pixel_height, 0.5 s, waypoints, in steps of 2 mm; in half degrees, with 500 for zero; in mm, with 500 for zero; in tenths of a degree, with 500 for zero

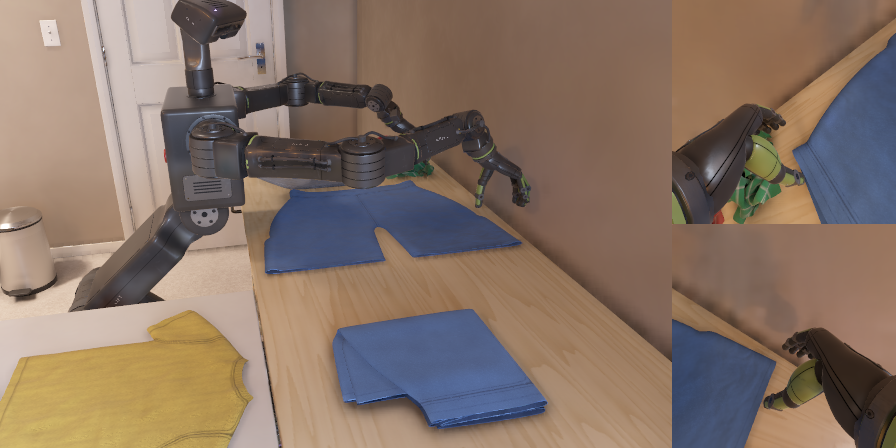R 383 529 1296, 0 100 1, 98 0 19, 82, tips 15 -2 125, 21 95 126, 4 96 125, -12 96 122, -28 97 106. L 221 556 1693, -2 100 1, -98 -1 -21, 83, tips 15 2 125, 21 -95 126, 4 -96 125, -12 -96 122, -28 -97 106. Base. Camera 1423, -1 41 91, 100 2 0

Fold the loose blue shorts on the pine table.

R501209434500500500472t500514500i500486500m500484500r500484500l500489503 L410167423500500500472t500479500i500513500m500513500r500515500l501515503 B500500500
